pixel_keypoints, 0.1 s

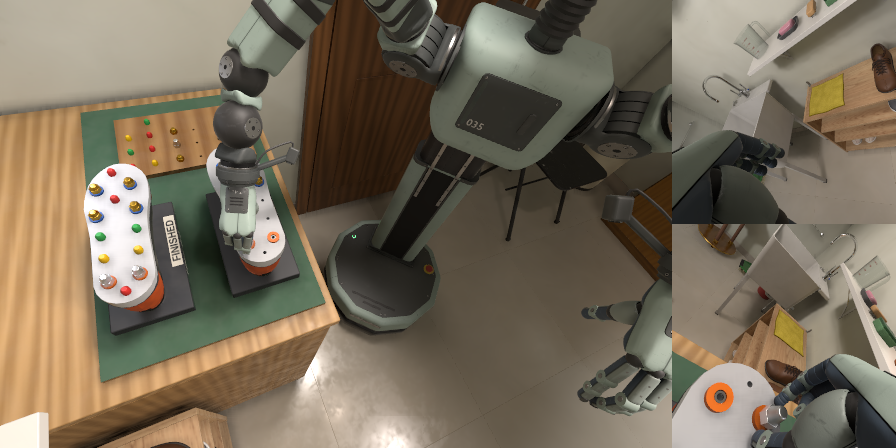R -157 27 602, -15 52 84, 3 85 -52, 15, tips 13 20 105, 13 59 105, 5 36 62, -8 34 55. L 291 146 386, -15 52 84, 38 -76 53, 81, tips 13 10 103, 18 -89 104, 3 -89 105, -11 -90 102. Base. Camera 737, 15 -52 -84

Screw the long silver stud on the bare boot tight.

R405464499409512494415532504t500500500i500500500m500501500r500500500 L858649500 B500500500
